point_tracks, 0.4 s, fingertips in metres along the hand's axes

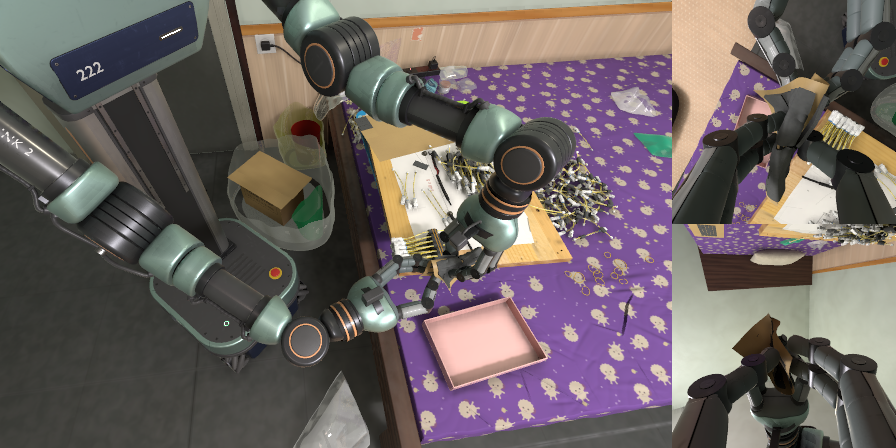R 156 84 590, 87 -39 30, -49 -71 51, 6, tips 0 -12 146, 12 11 147, -12 11 147. L 204 70 587, -13 65 75, -57 -67 48, 0, tips 0 10 147, 12 -5 147, -12 -9 149. Camera 1390, 1 -59 -81
0: (367.8, 305.8, 0.555)
1: (432.7, 279.1, 0.584)
2: (422.9, 266.9, 0.597)
3 thumb: (0.000, -0.012, 0.146)
4 index: (0.012, 0.011, 0.147)
5 middle: (-0.012, 0.011, 0.147)
10: (488.7, 217.2, 0.497)
11: (451.8, 260.2, 0.592)
12: (460.7, 268.9, 0.583)
13 thumb: (0.000, 0.010, 0.147)
14 index: (0.012, -0.005, 0.147)
15 middle: (-0.012, -0.009, 0.149)

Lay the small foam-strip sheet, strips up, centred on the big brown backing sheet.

0: (368.3, 306.6, 0.552)
1: (432.2, 278.1, 0.583)
2: (424.7, 268.9, 0.593)
3 thumb: (0.000, -0.004, 0.146)
4 index: (0.012, 0.003, 0.147)
5 middle: (-0.012, 0.003, 0.147)
10: (488.0, 218.0, 0.498)
11: (451.4, 260.7, 0.593)
12: (460.2, 269.3, 0.584)
13 thumb: (0.000, 0.001, 0.143)
14 index: (0.012, 0.002, 0.145)
15 middle: (-0.012, -0.001, 0.144)
